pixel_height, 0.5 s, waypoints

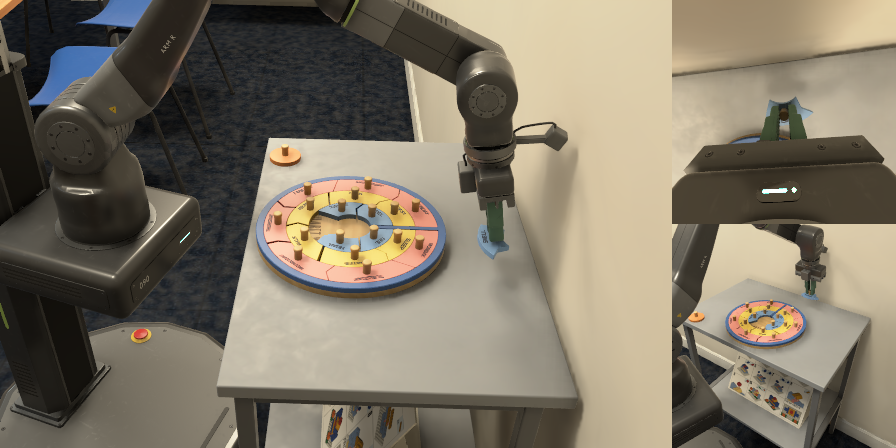R 245 606 834, 20 98 -1, -6 0 -100, 12. Camera 681, 1 59 81, 100 -2 0

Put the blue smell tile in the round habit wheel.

R368202076500507500496
